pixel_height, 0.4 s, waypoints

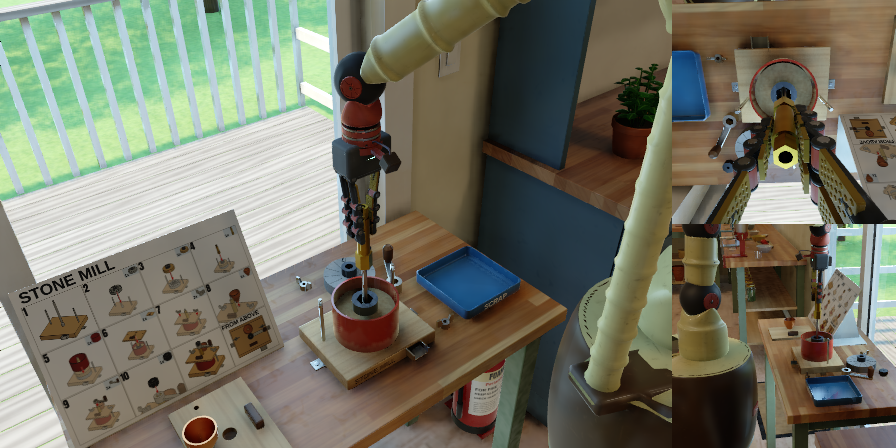R 18 609 879, -1 100 -1, -82 -1 -57, 22. Camera 892, -3 56 83, 100 5 0

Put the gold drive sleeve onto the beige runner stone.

R363252224501500502490
